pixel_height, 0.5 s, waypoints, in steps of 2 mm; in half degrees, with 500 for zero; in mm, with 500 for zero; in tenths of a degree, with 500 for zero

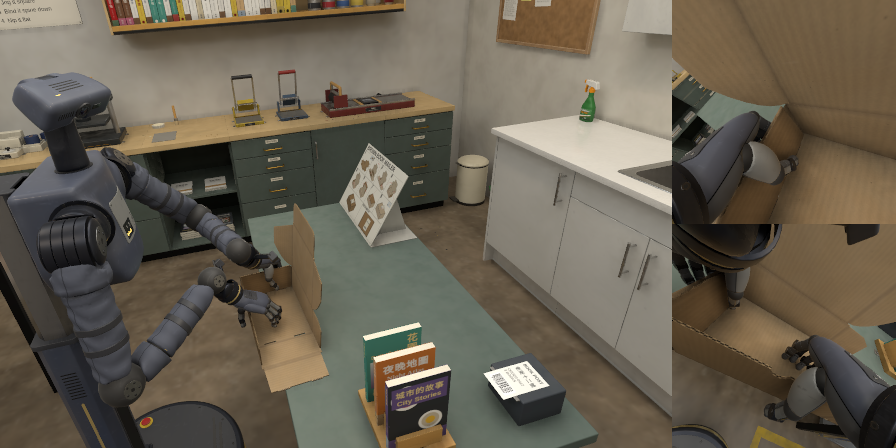R -280 845 1007, -6 99 11, 96 2 27, 76, tips 15 1 124, 21 91 126, 4 93 123, -12 86 122, -28 88 109. L -247 841 1177, 13 99 -2, -38 3 -92, 11, tips 22 -34 123, 20 -64 125, 4 -56 125, -13 -59 121, -27 -61 109. Base. Camera 1664, -3 47 88, 100 6 0

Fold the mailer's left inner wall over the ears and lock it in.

R258323403498500504498t500501500i500500500m500497502r500501500l500501500 L274273434500500500518t490512501i501496499m500488500r500490500l500490500 B500500500
